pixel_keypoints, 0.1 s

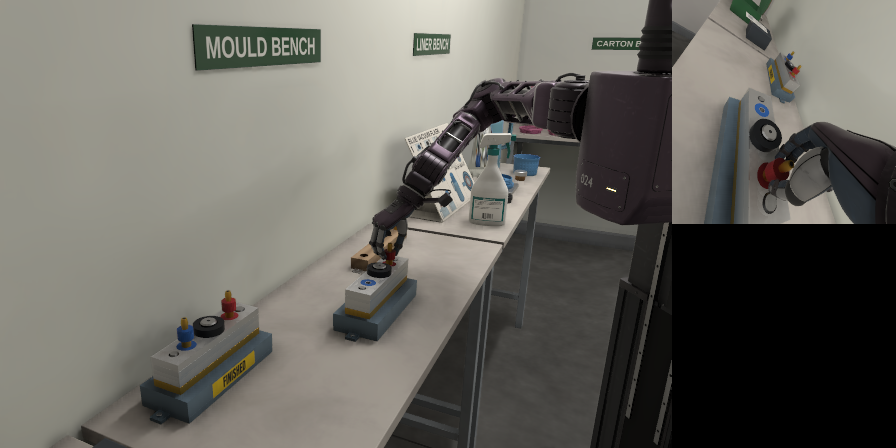R 116 62 1208, -2 94 34, -91 12 -40, 18, tips 10 24 104, 19 56 105, 5 53 105, -9 35 47, -18 35 43. Base. Camera 559, 0 -95 -32

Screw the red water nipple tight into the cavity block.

R555463499556540497547542502t507508498i499494498m500499500r500500500l501499500 B500500500
